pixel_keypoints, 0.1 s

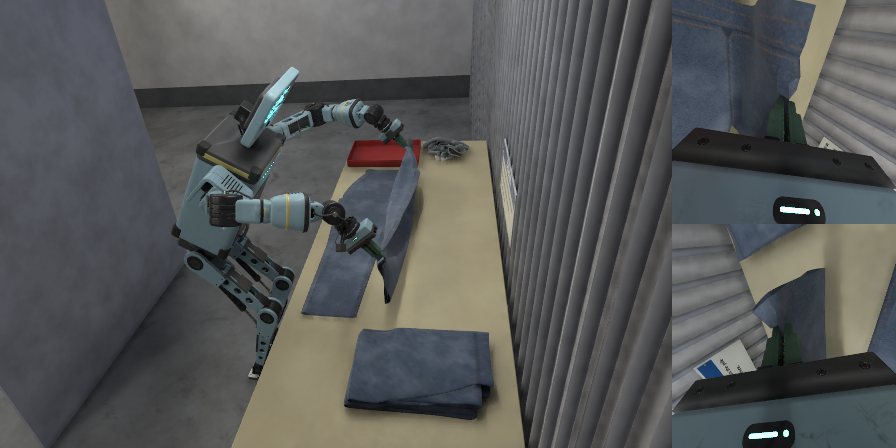R 138 100 1517, 72 64 25, -66 53 53, 4. L 318 -352 2234, 72 64 25, 65 -52 -55, 4. Base. Camera 1127, -10 -84 -54

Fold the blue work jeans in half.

R509514507539548507536552504 L545358504565383504564384501
